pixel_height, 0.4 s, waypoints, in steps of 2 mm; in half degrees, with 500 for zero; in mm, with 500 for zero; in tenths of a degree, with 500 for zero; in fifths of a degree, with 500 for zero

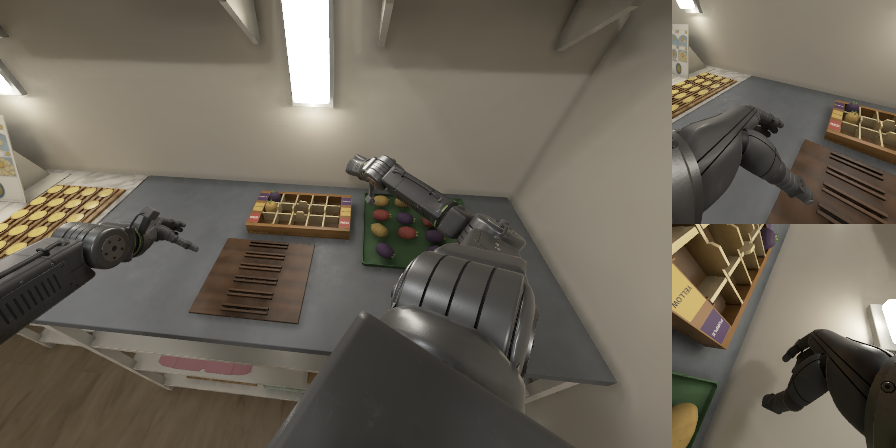R 81 481 711, 29 66 69, -87 -12 48, 35, tips 13 7 104, 13 72 106, 5 37 62, -8 34 55, -18 33 50. L -347 440 395, 49 79 36, 66 -7 -75, 81, tips 13 10 103, 18 -89 104, 3 -90 105, -11 -90 102, -24 -88 86. Base. Head -54 45. Camera 1472, 0 71 70, 100 0 0

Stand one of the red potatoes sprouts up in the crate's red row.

R405198468452493483499t500500500i500500500m500499500r500500500l499500499 L186236516 B500500500
